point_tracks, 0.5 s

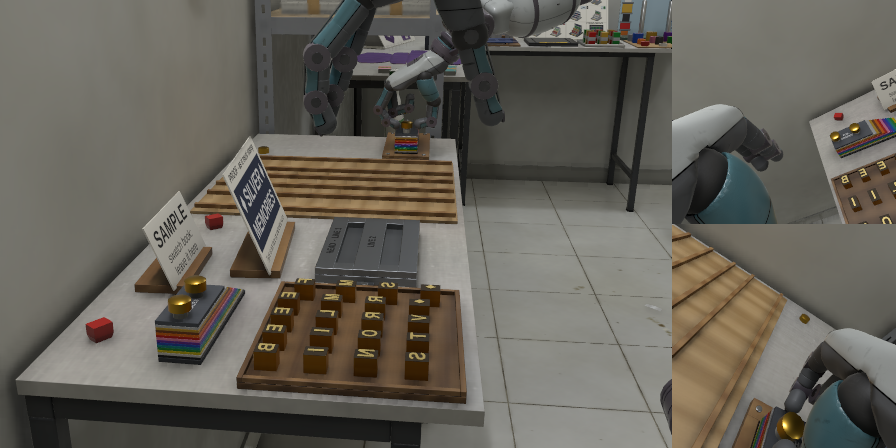R 150 -202 1612, 0 94 34, -98 -6 17, 15, tips 23 32 133, 26 81 135, 9 54 81. L 62 -100 648, 0 94 34, 100 -2 4, 119, tips 22 14 152, 30 -130 154, 6 -130 154. Base. Camera 415, 0 -94 -34
0: (407.4, 71.6, 1.571)
1: (413.6, 128.7, 1.609)
2: (397.1, 128.0, 1.615)
3: (0.023, 0.032, 0.133)
4: (0.026, 0.081, 0.135)
5: (0.009, 0.054, 0.081)
10: (411.4, -41.7, 0.607)
11: (487.5, 105.4, 0.651)
12: (326.2, 107.8, 0.645)
13: (0.022, 0.014, 0.152)
14: (0.030, -0.130, 0.154)
15: (0.006, -0.130, 0.154)
base: (0.000, 0.000, 0.000)

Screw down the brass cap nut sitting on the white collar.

0: (406.1, 70.9, 1.573)
1: (410.8, 127.1, 1.619)
2: (396.7, 128.3, 1.607)
3: (0.024, 0.034, 0.133)
5: (0.009, 0.054, 0.092)
10: (411.6, -41.7, 0.607)
11: (487.5, 105.5, 0.651)
12: (326.3, 107.7, 0.645)
